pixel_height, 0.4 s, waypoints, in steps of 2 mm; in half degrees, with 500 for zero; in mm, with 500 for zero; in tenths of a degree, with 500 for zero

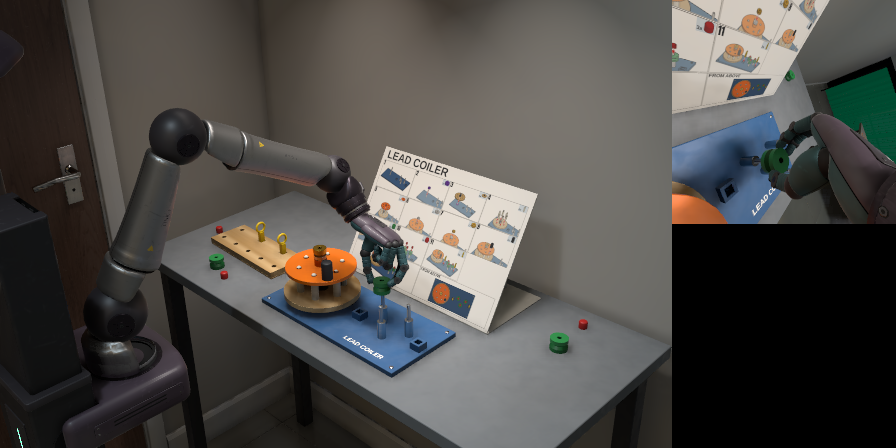R 56 819 1413, -9 95 -30, 95 0 -30, 29, tips 16 24 124, 24 68 125, 6 68 125, -10 43 56, -22 42 51. Base. Camera 1733, -2 44 90, 100 5 0

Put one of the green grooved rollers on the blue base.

R382290443500500500485t500514497i499494499m501493497r500500500l501500500
